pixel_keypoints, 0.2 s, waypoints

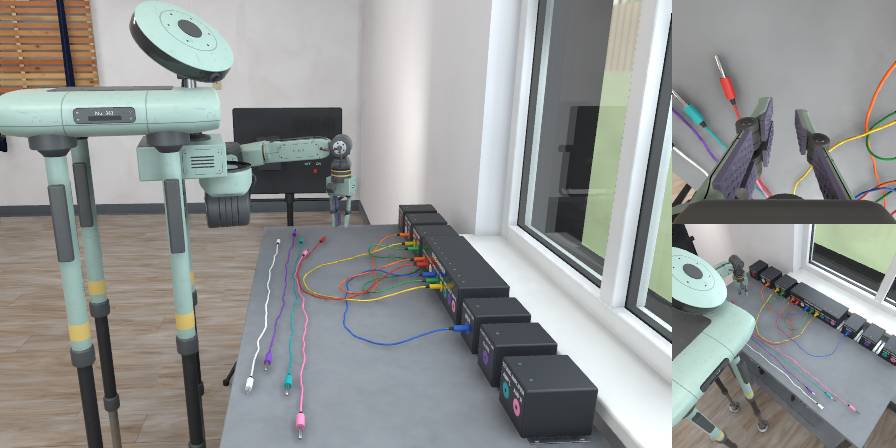R 18 -9 1818, 1 96 29, 89 12 -43, 23. Base. Camera 597, 0 -96 -29

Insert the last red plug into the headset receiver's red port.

R495442510490494508502496511
